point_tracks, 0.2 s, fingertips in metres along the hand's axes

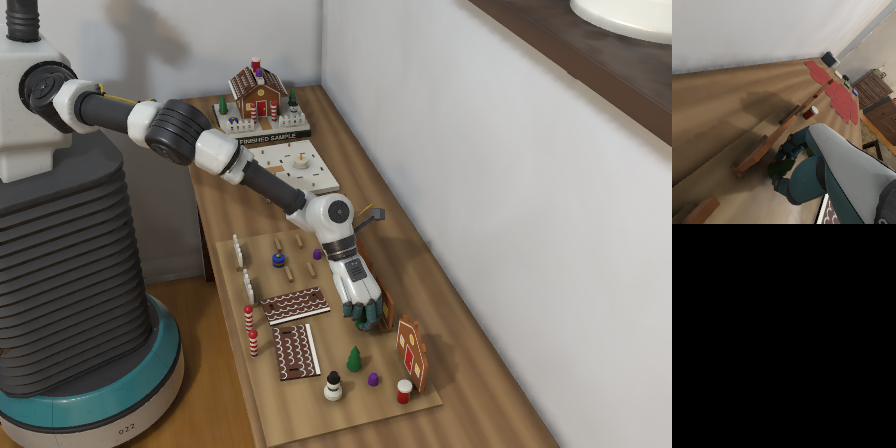R 51 185 1281, -3 80 61, 53 53 -66, 16, tips 15 32 124, 24 62 125, 6 62 124, -10 40 58, -21 41 53. Base. Camera 955, 3 -80 -60
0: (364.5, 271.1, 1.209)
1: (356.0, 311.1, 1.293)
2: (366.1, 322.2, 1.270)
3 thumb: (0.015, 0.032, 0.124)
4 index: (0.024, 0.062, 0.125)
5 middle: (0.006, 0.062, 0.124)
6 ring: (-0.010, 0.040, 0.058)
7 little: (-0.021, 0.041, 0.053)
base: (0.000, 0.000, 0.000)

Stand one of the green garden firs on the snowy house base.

0: (364.4, 269.9, 1.207)
1: (357.9, 312.2, 1.286)
2: (363.8, 318.8, 1.273)
3 thumb: (0.016, 0.040, 0.122)
4 index: (0.023, 0.056, 0.124)
5 middle: (0.006, 0.060, 0.124)
6 ring: (-0.010, 0.041, 0.057)
7 little: (-0.021, 0.042, 0.051)
